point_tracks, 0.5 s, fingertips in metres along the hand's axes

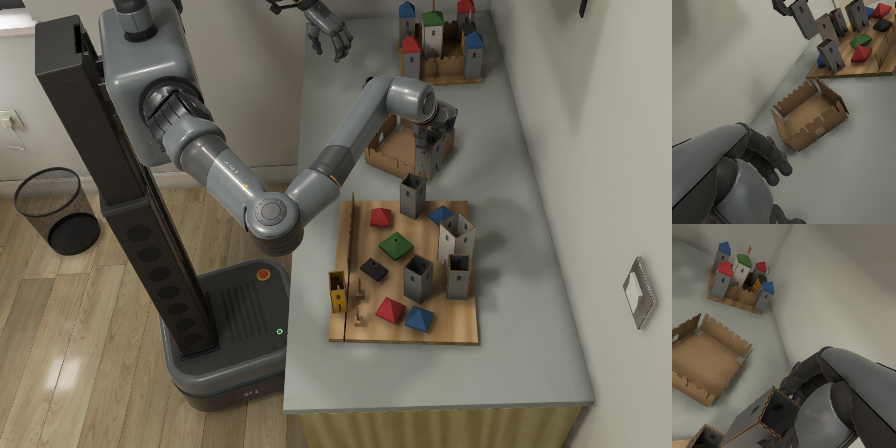R 208 -184 1392, 7 63 77, 62 -63 46, 38, tips 17 19 123, 26 74 124, 6 74 124, -13 42 57. L -19 -469 1740, 9 63 77, -85 -35 38, 45, tips 17 -16 123, 26 -78 124, 6 -78 124, -15 -78 121. Base. Camera 1232, -8 -63 -77
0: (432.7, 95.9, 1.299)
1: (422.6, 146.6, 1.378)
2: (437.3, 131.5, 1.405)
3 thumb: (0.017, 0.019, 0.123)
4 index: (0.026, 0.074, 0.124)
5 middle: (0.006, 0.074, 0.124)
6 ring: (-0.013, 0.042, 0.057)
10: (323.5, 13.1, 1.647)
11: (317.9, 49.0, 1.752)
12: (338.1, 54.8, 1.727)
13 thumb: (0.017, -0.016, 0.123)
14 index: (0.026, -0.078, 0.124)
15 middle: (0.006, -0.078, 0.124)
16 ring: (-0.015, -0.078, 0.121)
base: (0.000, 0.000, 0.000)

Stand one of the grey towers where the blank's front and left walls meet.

0: (419.1, 65.2, 1.387)
1: (412.5, 112.5, 1.470)
2: (422.5, 102.1, 1.490)
3 thumb: (0.019, 0.032, 0.121)
4 index: (0.025, 0.068, 0.123)
5 middle: (0.006, 0.069, 0.123)
6 ring: (-0.013, 0.043, 0.057)
10: (323.5, 13.1, 1.647)
11: (317.9, 49.0, 1.752)
12: (338.2, 54.9, 1.727)
16 ring: (-0.016, -0.079, 0.121)
